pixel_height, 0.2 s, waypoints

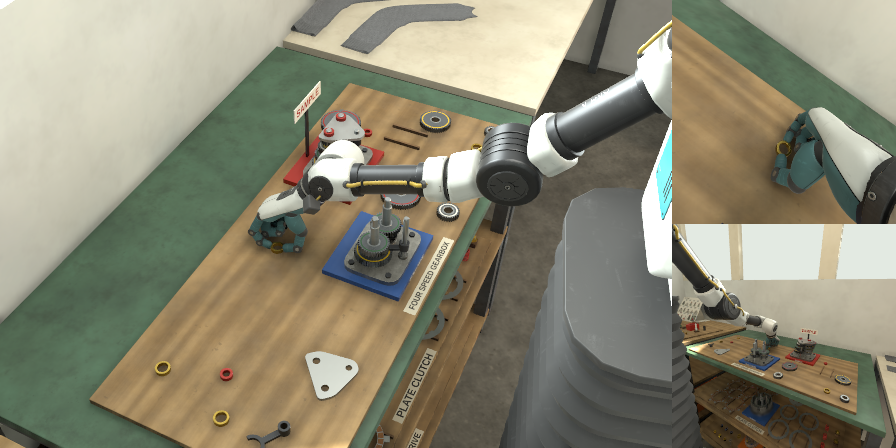R -103 1067 1007, -5 98 -20, -96 0 28, 10, tips 18 28 106, 18 63 108, 6 44 65, -10 41 58, -21 40 52. Camera 1074, 0 70 71, 100 -1 0

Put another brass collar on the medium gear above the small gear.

R276250007501499500490t500506497i501491496m500501498r499501499l500501499
